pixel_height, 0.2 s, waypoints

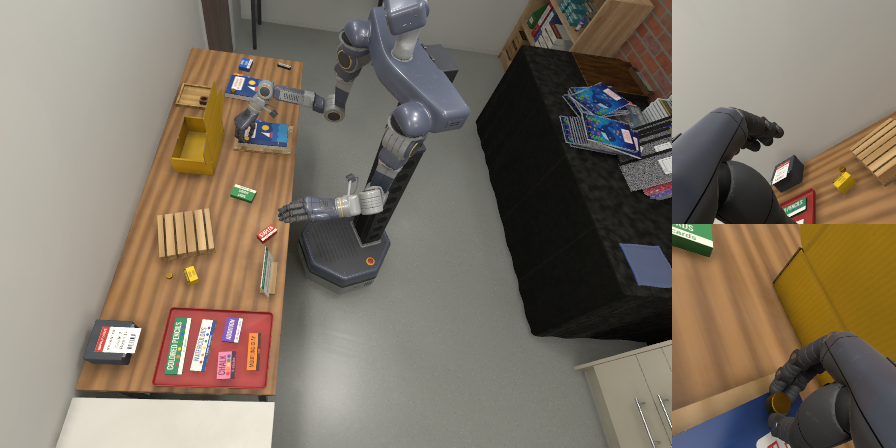R -215 1269 1193, 1 100 0, -77 0 -63, 13, tips 12 33 124, 23 60 124, 6 61 124, -10 41 58, -22 41 53. L 22 993 625, -57 82 -6, 82 57 8, 96, tips 15 12 123, 21 -106 124, 4 -106 125, -13 -107 122, -28 -104 102. Base. Camera 1322, 12 85 52, 99 -14 0

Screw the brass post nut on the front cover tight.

R246138052500549500487t506514496i499495499m500495498r500501498l500501498 L296216329 B500500500
